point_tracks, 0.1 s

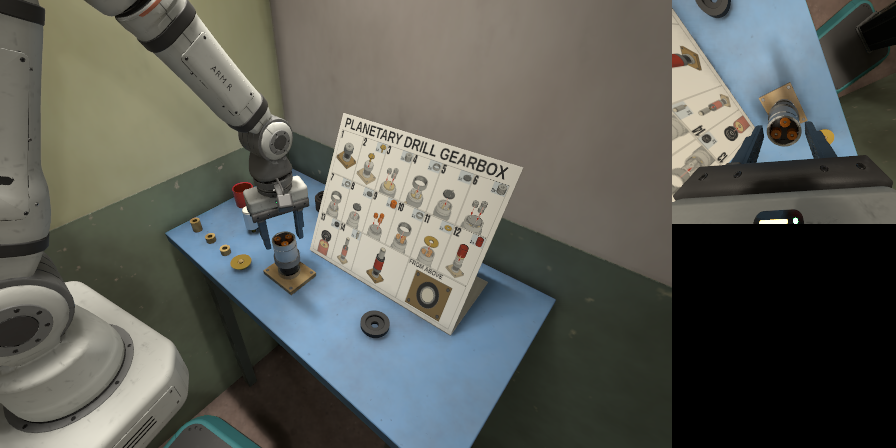R -108 27 733, 4 77 63, -90 30 -31, 59. Base. Camera 593, -3 -78 -63
0: (274.0, 187.0, 0.657)
1: (300.3, 230.1, 0.746)
2: (263.9, 242.1, 0.721)
base: (0.000, 0.000, 0.000)

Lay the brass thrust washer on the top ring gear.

0: (271.3, 179.5, 0.648)
1: (298.3, 224.0, 0.736)
2: (261.4, 236.0, 0.711)
